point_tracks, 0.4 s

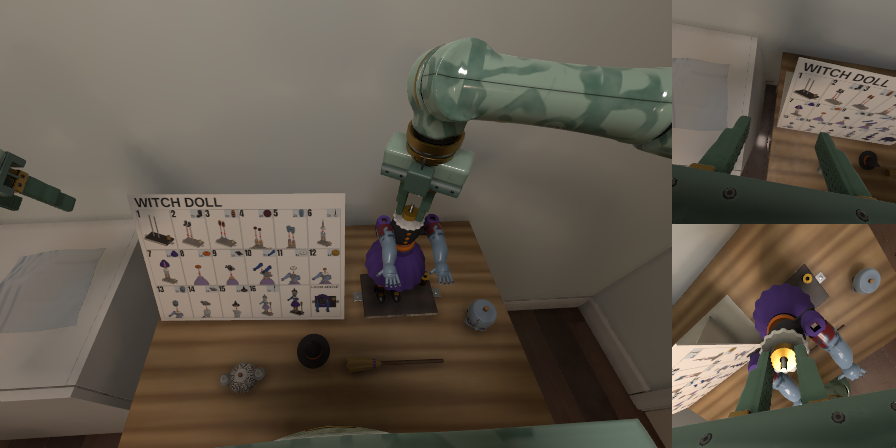R 123 -24 486, -1 62 79, 90 34 -26, 23. L -416 -31 411, 2 30 95, 100 2 -3, 68. Base. Head -3 52. Camera 680, 0 -62 -79
0: (428.9, 148.9, 0.392)
1: (397.7, 204.2, 0.492)
2: (423.2, 212.9, 0.480)
10: (-82.7, 155.5, 0.297)
11: (66.2, 201.2, 0.410)
12: (4.5, 200.1, 0.413)
base: (0.000, 0.000, 0.000)
head: (-0.057, 0.908)

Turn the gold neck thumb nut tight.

0: (428.9, 150.4, 0.394)
1: (408.3, 204.7, 0.494)
2: (412.3, 213.9, 0.482)
10: (-81.8, 155.1, 0.298)
11: (66.7, 200.8, 0.411)
12: (5.0, 199.8, 0.413)
